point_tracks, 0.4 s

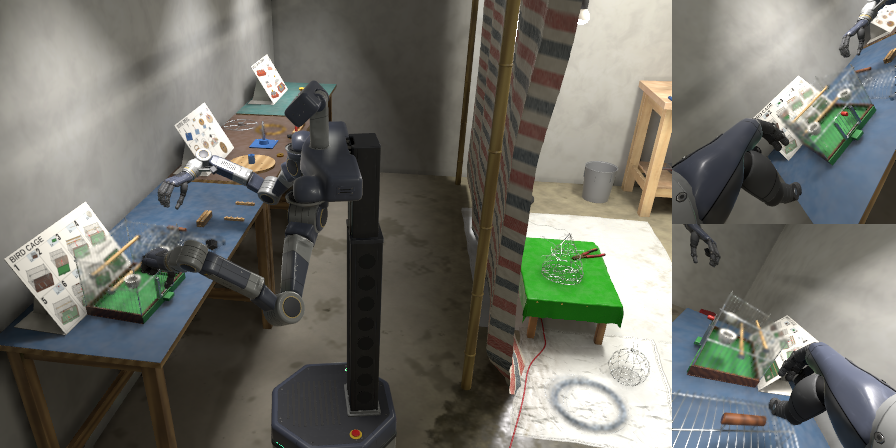R -630 -74 2297, -23 97 -1, -54 -14 -83, 34, tips 15 22 125, 21 71 125, 4 71 125, -13 72 122, -28 74 109. L -513 151 1730, -32 69 65, 72 62 -31, 57, tips 14 -11 124, 24 -83 125, 7 -82 125, -10 -41 66, -21 -39 60. Base. Camera 1185, -1 -89 -46
0: (178.7, 173.6, 2.298)
1: (176.6, 205.0, 2.319)
2: (165.9, 202.7, 2.274)
3: (0.015, 0.022, 0.125)
4: (0.021, 0.071, 0.125)
5: (0.004, 0.071, 0.125)
6: (-0.013, 0.072, 0.122)
7: (-0.028, 0.074, 0.109)
10: (164.0, 247.6, 1.653)
11: (166.6, 283.8, 1.718)
12: (150.0, 266.6, 1.742)
13: (0.014, -0.011, 0.124)
14: (0.024, -0.083, 0.125)
15: (0.007, -0.082, 0.125)
16: (-0.010, -0.041, 0.066)
17: (-0.021, -0.039, 0.060)
base: (0.000, 0.000, 0.000)

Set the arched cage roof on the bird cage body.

0: (177.4, 181.7, 2.295)
1: (178.1, 212.5, 2.330)
2: (169.8, 212.7, 2.279)
3: (0.015, 0.023, 0.124)
4: (0.021, 0.070, 0.125)
6: (-0.013, 0.073, 0.122)
10: (163.9, 247.6, 1.653)
11: (166.6, 283.8, 1.718)
12: (149.9, 266.6, 1.742)
13: (0.015, -0.010, 0.124)
15: (0.007, -0.083, 0.125)
